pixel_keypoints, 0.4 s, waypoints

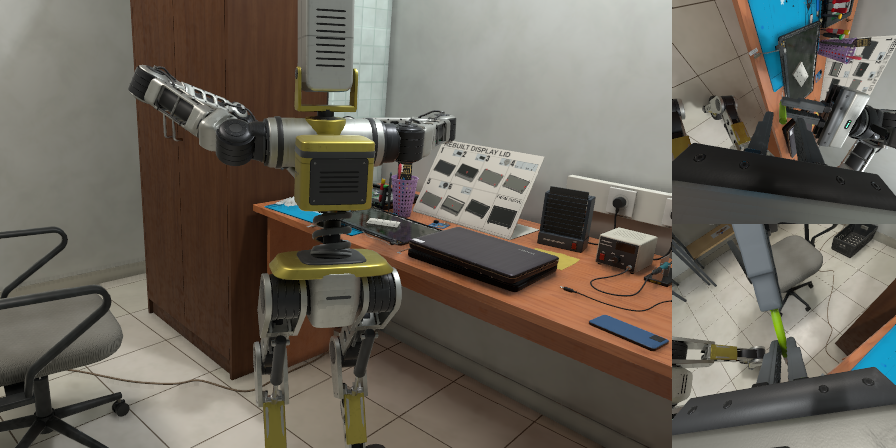R -110 -158 1795, -71 70 3, -24 -29 93, 10. L -159 -195 1771, 69 63 36, 69 -73 -5, 30. Base. Camera 1320, 4 -96 -29

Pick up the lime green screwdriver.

R491384500465425503464423498 L428378507462408507451425507 B500500500
